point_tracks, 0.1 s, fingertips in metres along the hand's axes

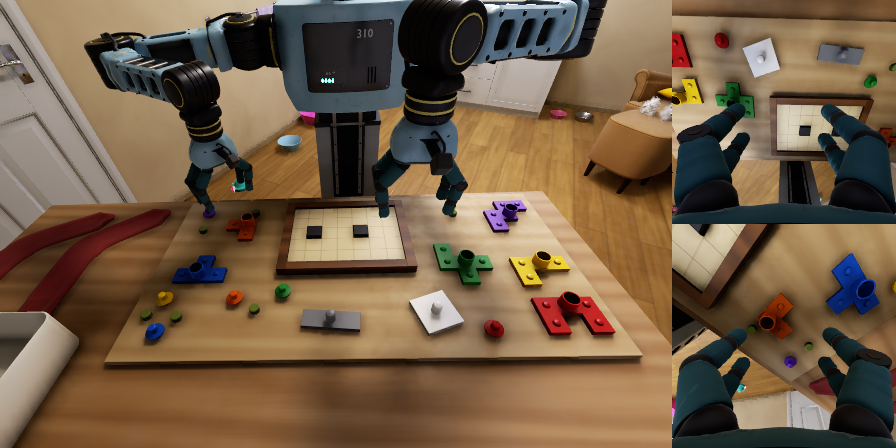R -239 -70 658, 0 71 70, -70 51 -51, 78, tips 19 -46 131, 19 48 131, -19 48 131, -19 -48 131. L 119 -36 467, 4 74 68, -100 4 2, 79, tips 19 47 131, 19 -48 132, -19 -48 132, -19 48 132. Base. Camera 522, -4 -74 -67
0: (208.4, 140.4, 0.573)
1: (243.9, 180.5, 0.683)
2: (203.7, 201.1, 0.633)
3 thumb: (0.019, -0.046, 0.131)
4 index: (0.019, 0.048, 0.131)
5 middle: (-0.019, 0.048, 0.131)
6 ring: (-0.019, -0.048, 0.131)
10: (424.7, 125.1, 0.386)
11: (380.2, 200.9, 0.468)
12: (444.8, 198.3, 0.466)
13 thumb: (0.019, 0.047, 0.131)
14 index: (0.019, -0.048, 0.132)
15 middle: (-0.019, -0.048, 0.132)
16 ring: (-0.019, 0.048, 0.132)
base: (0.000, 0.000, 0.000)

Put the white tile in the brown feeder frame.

0: (214.2, 146.9, 0.593)
1: (243.3, 186.6, 0.698)
2: (212.9, 202.4, 0.659)
3 thumb: (0.019, -0.034, 0.131)
4 index: (0.019, 0.036, 0.131)
5 middle: (-0.019, 0.037, 0.131)
6 ring: (-0.019, -0.036, 0.131)
10: (430.6, 148.9, 0.398)
11: (392.5, 218.2, 0.481)
12: (442.9, 215.9, 0.479)
13 thumb: (0.019, 0.036, 0.131)
14 index: (0.019, -0.037, 0.132)
15 middle: (-0.019, -0.037, 0.132)
16 ring: (-0.019, 0.037, 0.132)
